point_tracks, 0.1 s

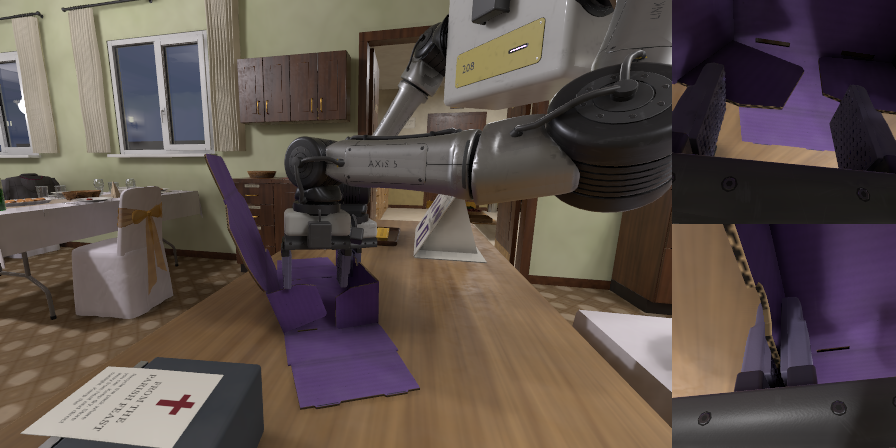R 33 95 674, 1 98 18, -98 5 -21, 3. L -32 82 494, -4 98 18, 98 0 18, 74. Base. Camera 262, 0 -98 -18
0: (350.6, 211.6, 0.652)
1: (355.7, 267.1, 0.676)
2: (345.4, 268.0, 0.671)
10: (316.0, 198.8, 0.473)
11: (343.7, 275.0, 0.502)
12: (283.5, 276.6, 0.485)
base: (0.000, 0.000, 0.000)

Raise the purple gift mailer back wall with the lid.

0: (350.7, 215.4, 0.653)
1: (354.6, 270.8, 0.677)
2: (345.5, 271.4, 0.673)
10: (322.7, 206.7, 0.475)
11: (352.1, 281.0, 0.505)
12: (292.8, 284.7, 0.489)
